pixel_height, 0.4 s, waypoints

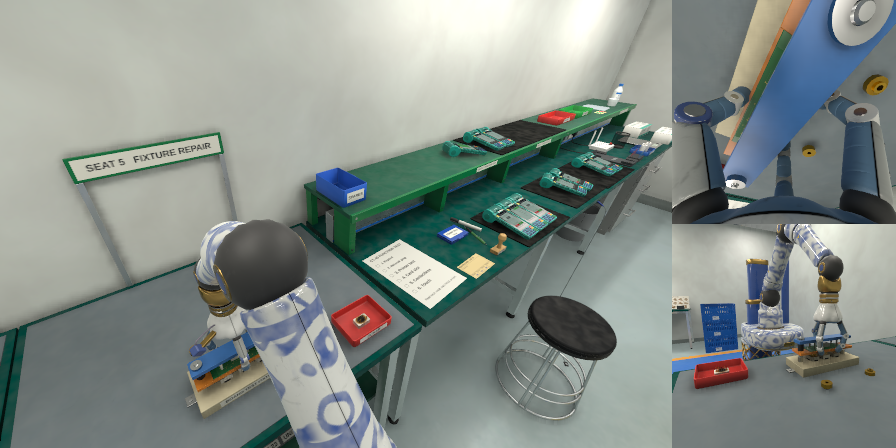R -239 658 457, 1 100 0, -59 1 81, 68, tips 0 -49 147, 33 20 146, -33 19 146. Base. Camera 723, 0 54 84, 100 0 0

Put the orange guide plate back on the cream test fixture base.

R237351056500500500485t500519497i496487498m503488498 B500500500
